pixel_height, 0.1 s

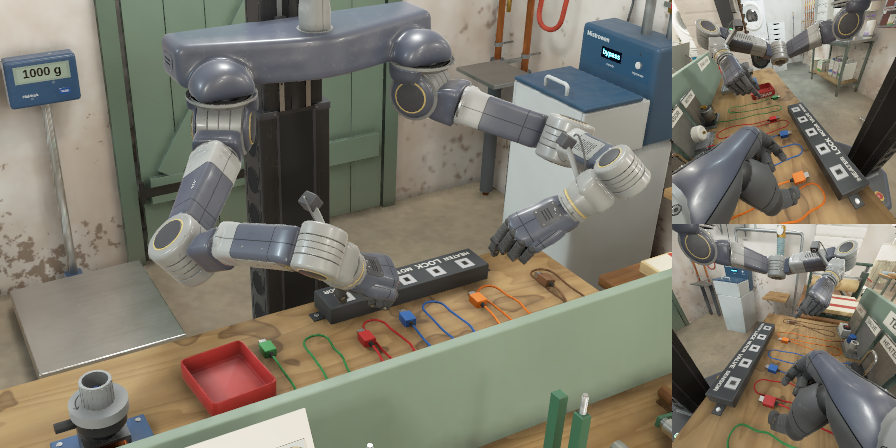R 36 772 1197, -20 85 48, 92 0 38, 24, tips 15 19 124, 15 74 125, 6 43 74, -10 40 66, -21 39 60. L 299 771 1342, -24 86 46, 89 0 45, 24, tips 15 -20 125, 15 -74 125, 6 -43 74, -10 -40 66, -21 -39 60. Base. Camera 900, 0 48 88, 100 0 0

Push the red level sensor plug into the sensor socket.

R359295121500499500499i499500500m500500501r500500500l500501500 L508247128500500500501t500500500i500500500m500500500r500499500l500500500
